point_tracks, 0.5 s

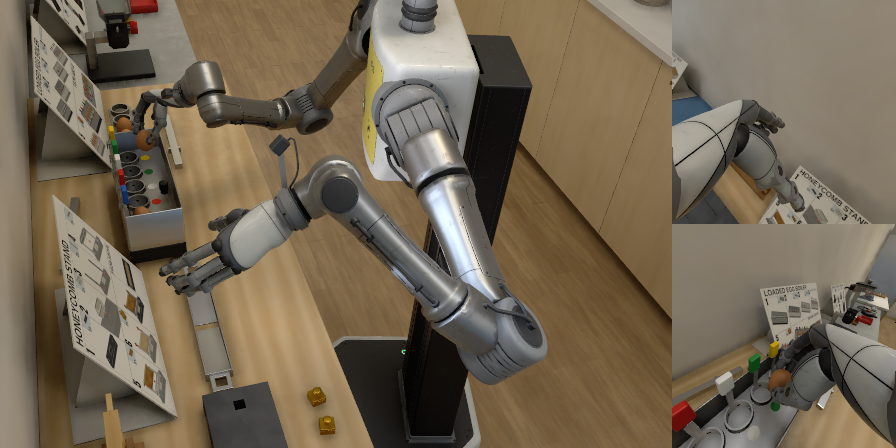R -458 -217 1839, -42 81 41, -64 -58 49, 28, tips 15 27 134, 25 70 135, 6 74 135, -12 47 60. L -211 34 1133, -79 18 59, 37 -62 69, 104, tips 9 10 133, 25 -112 135, 6 -113 135, -11 -113 131. Base. Camera 1267, 6 -76 -65
0: (160.0, 88.2, 1.790)
1: (148.7, 137.8, 1.827)
2: (138.2, 127.1, 1.851)
3: (0.015, 0.027, 0.134)
4: (0.025, 0.070, 0.135)
5: (0.006, 0.074, 0.135)
6: (-0.012, 0.047, 0.060)
10: (251.0, 232.0, 1.063)
11: (212.2, 219.9, 1.176)
12: (170.1, 274.0, 1.091)
13: (0.009, 0.010, 0.133)
14: (0.025, -0.112, 0.135)
15: (0.006, -0.113, 0.135)
16: (-0.011, -0.113, 0.131)
base: (0.000, 0.000, 0.000)

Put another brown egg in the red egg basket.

0: (155.1, 130.2, 1.726)
1: (142.0, 179.1, 1.766)
2: (134.5, 171.2, 1.782)
3: (0.014, 0.039, 0.131)
4: (0.025, 0.065, 0.133)
5: (0.007, 0.067, 0.133)
10: (251.2, 232.2, 1.062)
11: (212.4, 220.2, 1.175)
12: (170.2, 274.2, 1.090)
